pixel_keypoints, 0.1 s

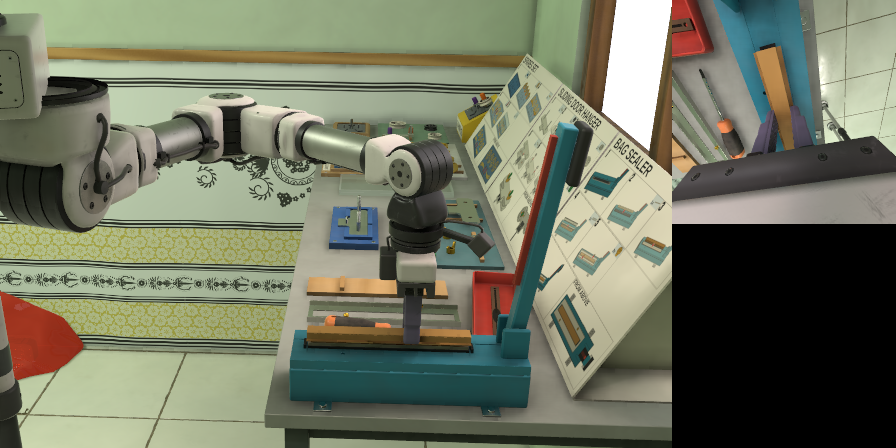R 100 140 1074, -1 94 35, -4 35 -94, 19. Base. Camera 1423, 1 -93 -36

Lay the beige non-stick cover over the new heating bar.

R579538502574652500574671504 B500500500
